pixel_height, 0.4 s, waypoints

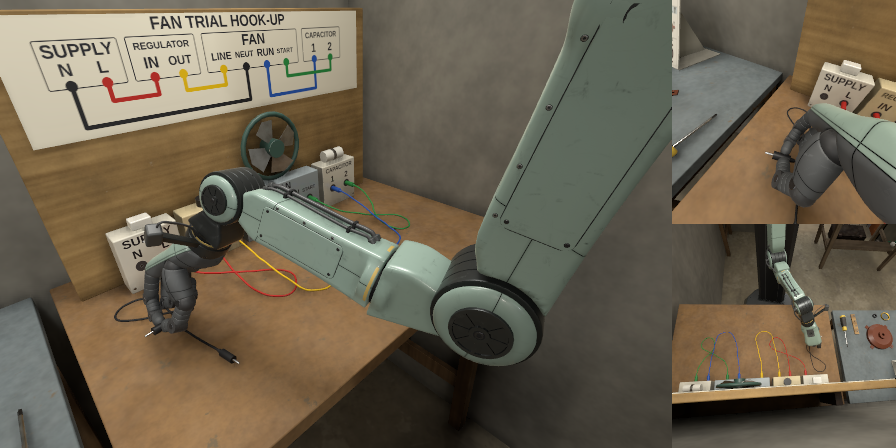R -288 417 429, -16 90 -40, -74 15 65, 0, tips 23 41 129, 26 66 131, 8 54 76, -13 52 67. Base. Camera 465, -2 48 88, 100 4 0

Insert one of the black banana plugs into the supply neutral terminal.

R161315051496550497500t501511495i501492496m500499500r500499500 B500500500
